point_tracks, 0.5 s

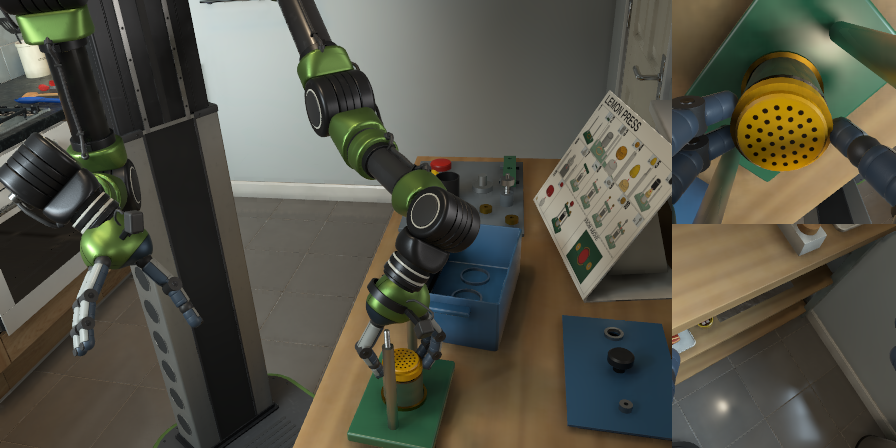R -243 129 773, 36 90 -25, -71 9 -70, 126, tips 0 -75 146, 12 74 147, -12 74 147. L 97 205 918, 9 87 49, -95 23 -22, 53, tips 0 35 145, 12 -35 146, -12 -35 146. Base. Camera 707, -9 -88 -47
0: (114.5, 239.3, 0.803)
1: (191.1, 315.4, 0.824)
2: (82.1, 339.3, 0.722)
3: (0.000, -0.075, 0.146)
4: (0.012, 0.074, 0.147)
5: (-0.012, 0.074, 0.147)
10: (396.6, 295.4, 0.859)
11: (377.5, 367.8, 0.910)
12: (422.8, 354.3, 0.926)
13: (0.000, 0.035, 0.145)
14: (0.012, -0.035, 0.146)
15: (-0.012, -0.035, 0.146)
base: (0.000, 0.000, 0.000)

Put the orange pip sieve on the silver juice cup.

0: (114.1, 239.2, 0.803)
1: (190.8, 315.3, 0.824)
2: (81.8, 339.2, 0.722)
10: (396.6, 298.4, 0.861)
11: (382.3, 369.2, 0.913)
12: (418.3, 358.4, 0.926)
13: (0.000, 0.027, 0.144)
14: (0.012, -0.028, 0.145)
15: (-0.012, -0.028, 0.145)
